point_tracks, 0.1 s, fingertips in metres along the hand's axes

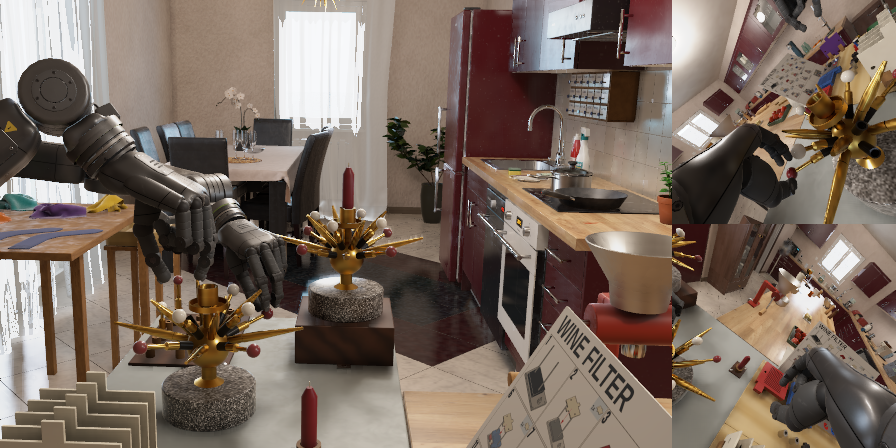R -171 51 776, 7 98 21, 100 -7 0, 13, tips 15 27 124, 15 67 126, 6 43 74, -10 40 66, -22 39 59. L -112 119 1078, 30 95 -2, -56 20 80, 23, tips 14 -27 124, 24 -65 126, 6 -65 125, -10 -42 57, -22 -41 52. Base. Camera 1391, 2 -98 -20
0: (168.0, 161.2, 0.751)
1: (165.6, 269.8, 0.776)
2: (195.6, 267.8, 0.776)
3 thumb: (0.015, 0.027, 0.124)
4 index: (0.015, 0.067, 0.126)
5 middle: (0.006, 0.043, 0.074)
6 ring: (-0.010, 0.040, 0.066)
7 little: (-0.022, 0.039, 0.059)
10: (238.9, 226.2, 1.081)
11: (255.5, 302.0, 1.095)
12: (268.9, 299.0, 1.061)
13 thumb: (0.014, -0.027, 0.124)
14 index: (0.024, -0.065, 0.126)
15 middle: (0.006, -0.065, 0.125)
16 ring: (-0.010, -0.042, 0.057)
17 little: (-0.022, -0.041, 0.052)
base: (0.000, 0.000, 0.000)

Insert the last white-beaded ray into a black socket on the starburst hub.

0: (167.8, 161.0, 0.752)
1: (165.4, 269.6, 0.776)
2: (195.5, 267.5, 0.776)
5 middle: (0.006, 0.044, 0.074)
6 ring: (-0.010, 0.041, 0.066)
7 little: (-0.021, 0.039, 0.059)
10: (231.0, 207.1, 1.088)
11: (247.3, 282.6, 1.105)
12: (261.3, 278.8, 1.067)
13 thumb: (0.015, -0.025, 0.124)
14 index: (0.024, -0.067, 0.126)
15 middle: (0.006, -0.068, 0.125)
16 ring: (-0.010, -0.040, 0.061)
17 little: (-0.022, -0.040, 0.055)
